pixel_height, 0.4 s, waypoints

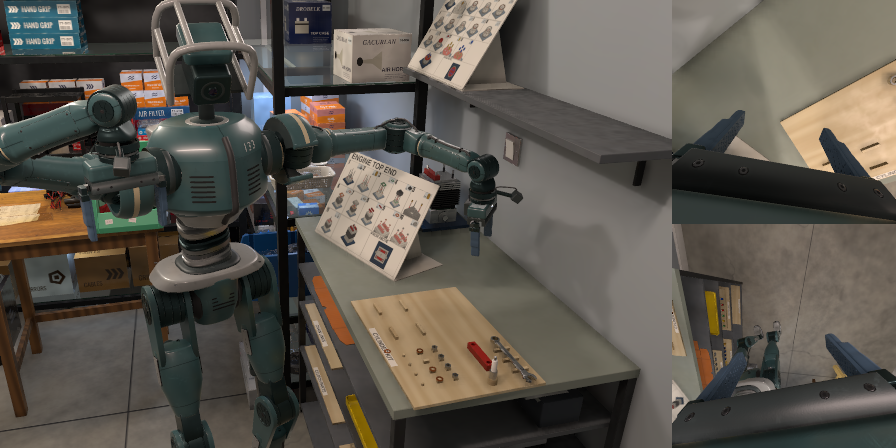R -356 424 968, 0 100 0, -82 0 -57, 110. L 395 674 1460, 10 99 6, -47 10 -88, 104. Base. Camera 842, 0 40 92, 100 -1 0

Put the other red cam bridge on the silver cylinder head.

R127224418 L482277132493458492500 B500500500
